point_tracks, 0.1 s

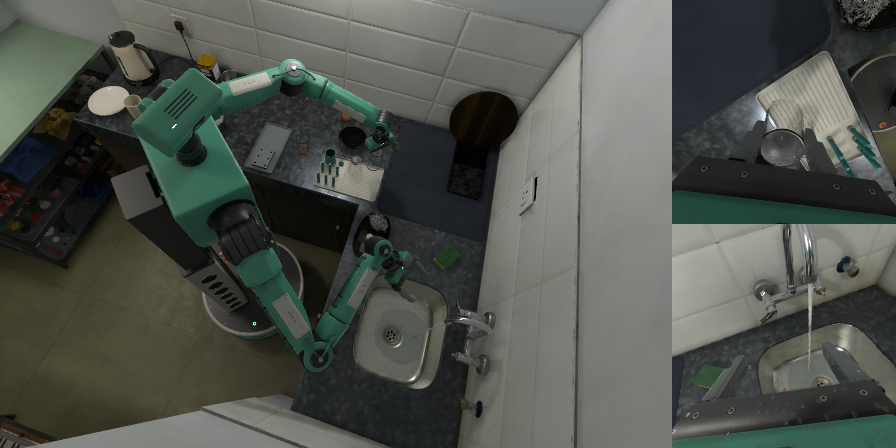R 277 209 1169, 68 63 37, -51 77 -38, 100. L 173 -294 1485, -3 43 90, -86 45 -24, 52. Base. Camera 2223, 4 -42 -91
0: (394.5, 263.7, 1.125)
1: (423.7, 269.9, 1.192)
2: (408.8, 299.6, 1.146)
10: (378.9, 136.7, 1.377)
11: (368.0, 158.2, 1.477)
12: (381.9, 151.5, 1.494)
base: (0.000, 0.000, 0.000)

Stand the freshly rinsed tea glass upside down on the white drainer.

0: (394.5, 263.6, 1.125)
1: (423.7, 269.9, 1.192)
2: (408.8, 299.5, 1.147)
10: (377.8, 141.8, 1.406)
11: (368.1, 162.1, 1.507)
12: (379.9, 156.4, 1.522)
